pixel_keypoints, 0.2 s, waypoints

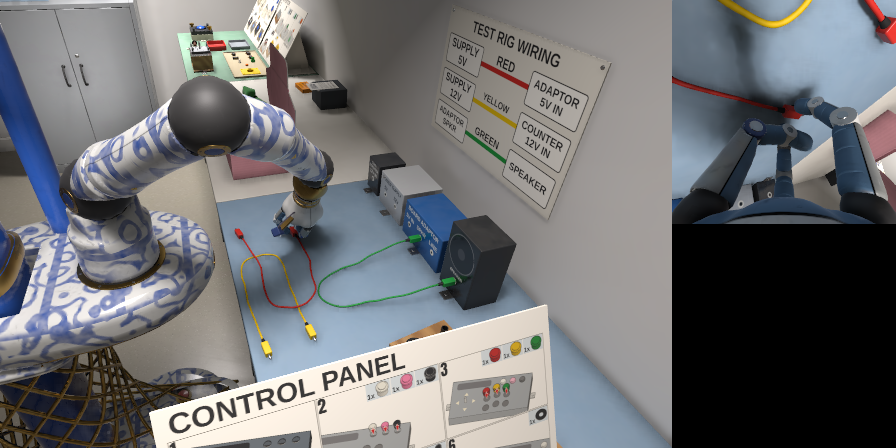R -96 19 1057, -22 50 84, -39 -83 40, 30, tips 0 24 114, 19 11 147, -20 11 146. Base. Camera 669, 4 -80 -60

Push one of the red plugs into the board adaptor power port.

R467471501462522503456500500t500500499i499500500m501500500 B500500500
